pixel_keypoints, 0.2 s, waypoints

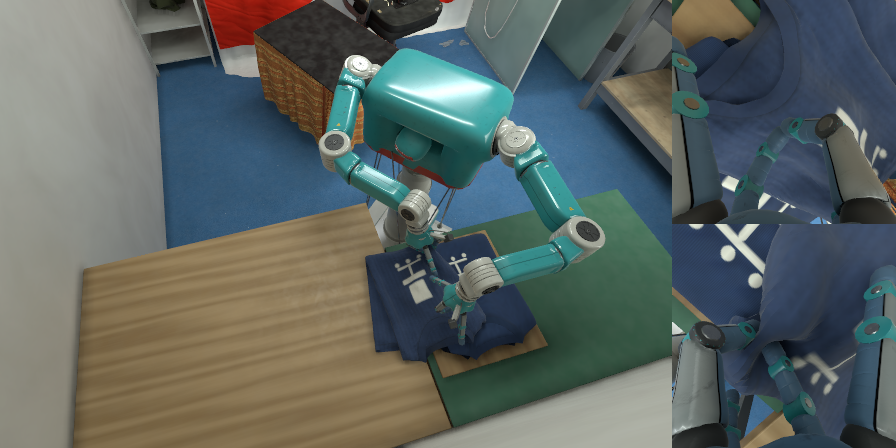R 266 91 1166, 26 65 71, -93 37 0, 3, tips 0 -32 123, 85 0 117, 0 -15 117, -76 0 122. L 301 238 1043, -17 55 82, -94 16 -30, 0, tips 0 6 120, 91 0 113, 0 -3 119, -95 0 110. Base. Camera 1132, 0 -50 -86

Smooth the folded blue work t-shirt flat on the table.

R581505500587541500582544500t500533482i500500500m500472466r500500500 L616604500593630500602627502t500504503i505500496m500493504r499500499
